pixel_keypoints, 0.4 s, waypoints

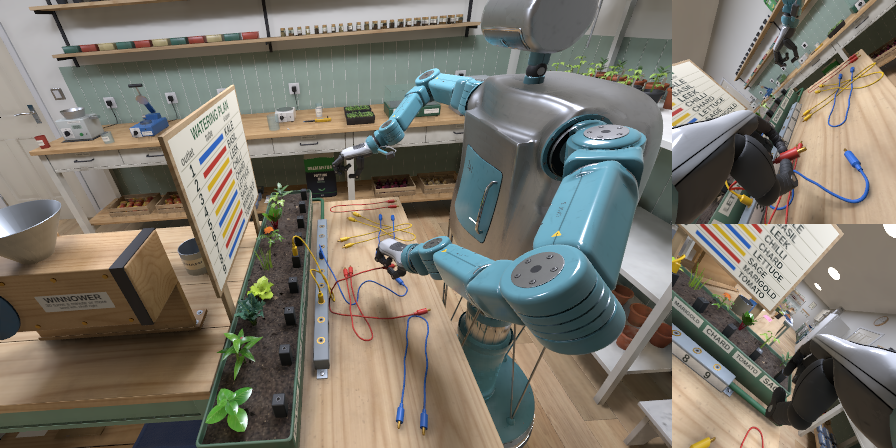R 30 -166 1140, -30 81 51, -95 -23 -19, 12, tips 17 28 106, 18 66 108, 6 44 74. L 128 119 836, -16 65 74, 56 68 -48, 0, tips 17 -35 106, 20 -57 107, 6 -44 64. Base. Camera 652, -7 -84 -54

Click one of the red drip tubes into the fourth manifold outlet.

R518382500512432501502427499t500499501i500500500m500500500 L542507551517563497514558492t504476484i503521484m500499499 B500500500
